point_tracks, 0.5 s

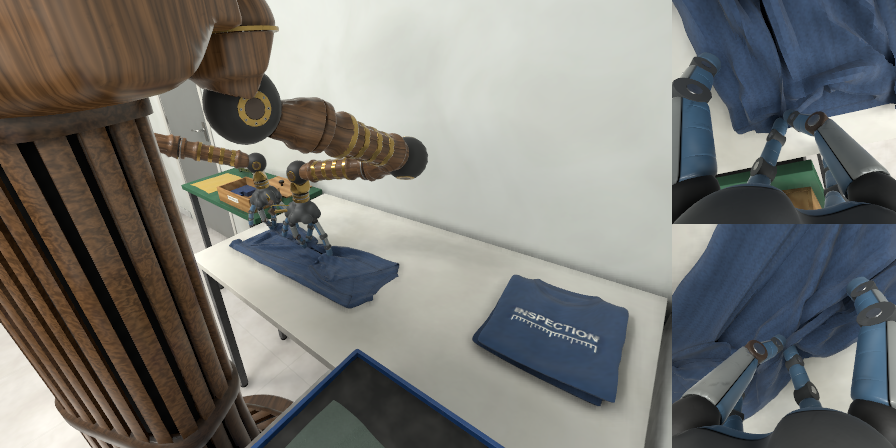R -115 70 1272, 5 87 49, 62 -41 67, 0, tips 0 -9 182, 115 0 177, 0 9 183, -116 0 177. L -278 0 1466, 14 86 49, -35 50 -79, 0, tips 0 13 182, 116 0 177, 0 -5 182, -116 0 177. Base. Camera 694, -8 -88 -47
0: (301.9, 213.6, 1.213)
1: (303.1, 242.6, 1.265)
2: (306.6, 240.2, 1.279)
3: (0.000, -0.009, 0.182)
4: (0.115, 0.000, 0.177)
5: (0.000, 0.009, 0.183)
6: (-0.116, 0.000, 0.177)
10: (265.2, 198.5, 1.408)
11: (270.8, 224.0, 1.458)
12: (273.1, 221.8, 1.474)
13: (0.000, 0.013, 0.182)
14: (0.116, 0.000, 0.177)
15: (0.000, -0.005, 0.182)
16: (-0.116, 0.000, 0.177)
base: (0.000, 0.000, 0.000)

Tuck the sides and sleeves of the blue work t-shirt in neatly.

0: (307.4, 206.7, 1.223)
1: (308.4, 235.8, 1.274)
2: (311.8, 233.5, 1.288)
3: (0.000, 0.021, 0.162)
4: (0.116, 0.000, 0.177)
5: (0.000, -0.034, 0.153)
6: (-0.116, 0.000, 0.176)
10: (266.2, 190.2, 1.405)
11: (271.8, 216.1, 1.456)
12: (274.0, 213.9, 1.472)
13: (0.000, -0.018, 0.162)
14: (0.115, 0.000, 0.177)
15: (0.000, 0.035, 0.153)
